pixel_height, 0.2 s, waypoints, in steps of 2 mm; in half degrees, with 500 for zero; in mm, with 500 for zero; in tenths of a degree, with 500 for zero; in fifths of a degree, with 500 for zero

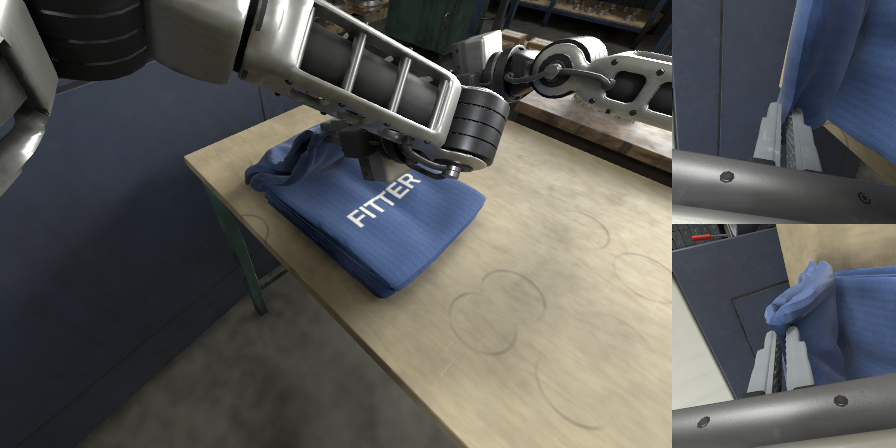R 151 250 527, -59 44 68, 28 90 -33, 6. L -5 250 394, -58 44 69, 28 90 -33, 7. Base. Head 0 49. Camera 1255, 0 75 66, 100 0 0

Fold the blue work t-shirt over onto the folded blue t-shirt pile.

R400084503500493500501 L309131502500493500499 B500500462
